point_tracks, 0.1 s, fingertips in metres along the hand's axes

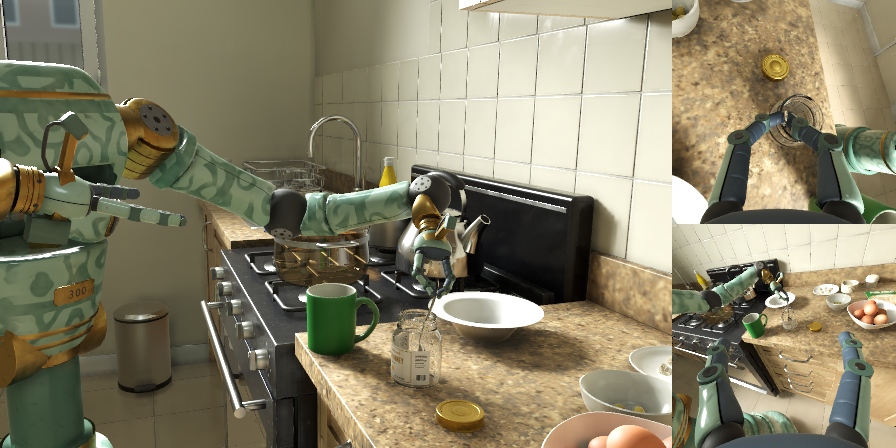R -167 -16 544, 73 10 68, 64 27 -72, 83, tips 0 -50 96, 0 49 97. L 139 95 842, -4 81 -59, -97 -18 -19, 0, tips 0 3 95, 0 -4 96. Camera 373, 0 -98 -18
0: (4.3, 186.7, 0.463)
1: (128.3, 191.9, 0.581)
2: (175.7, 220.1, 0.507)
3 thumb: (0.000, -0.050, 0.096)
4 index: (0.000, 0.049, 0.097)
10: (430.0, 221.7, 0.912)
11: (427.8, 289.7, 0.840)
12: (441.1, 292.0, 0.844)
13 thumb: (0.000, 0.003, 0.095)
14 index: (0.000, -0.004, 0.096)

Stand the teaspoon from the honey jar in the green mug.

0: (4.4, 186.9, 0.463)
1: (128.4, 191.9, 0.581)
2: (175.9, 220.0, 0.507)
10: (430.3, 203.0, 0.907)
11: (428.0, 269.8, 0.835)
12: (441.6, 272.3, 0.838)
13 thumb: (0.000, -0.013, 0.085)
14 index: (0.000, 0.020, 0.078)
